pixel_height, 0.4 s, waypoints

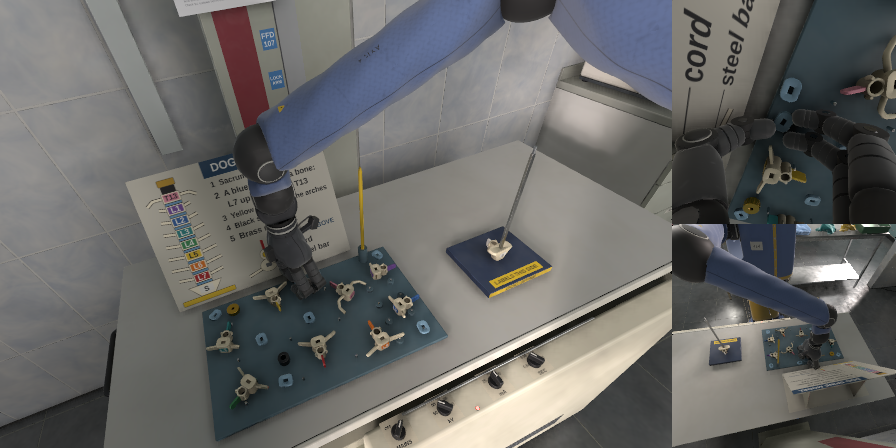R -139 606 474, 1 100 0, 67 -1 -74, 13, tips 0 -22 158, 15 18 160, -15 10 159. Base. Camera 616, -6 67 74, 100 9 0

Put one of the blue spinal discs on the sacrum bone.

R297281021500500500487t500505499i500494498m500498500 B500500500
